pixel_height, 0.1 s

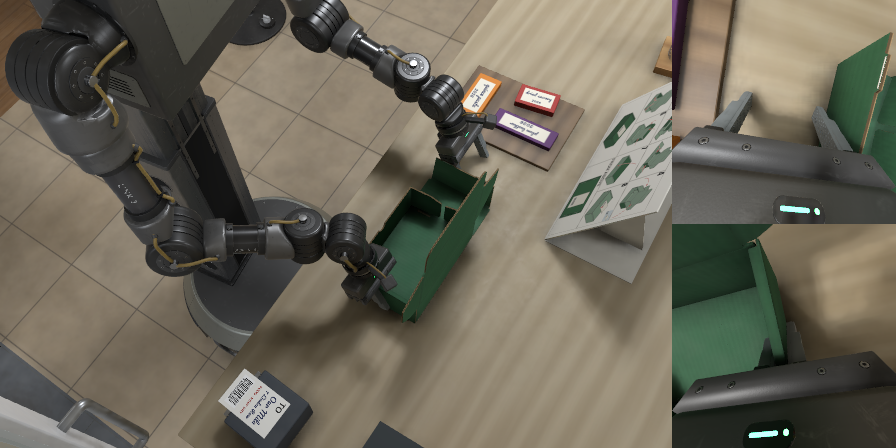R 1 1243 490, 33 91 -24, -58 0 -82, 9. L 211 1248 809, 38 88 -27, -56 0 -83, 84. Base. Camera 1265, -7 88 48, 100 8 0

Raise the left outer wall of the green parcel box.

R386302014498501497499 L469172014500500500501 B500500500
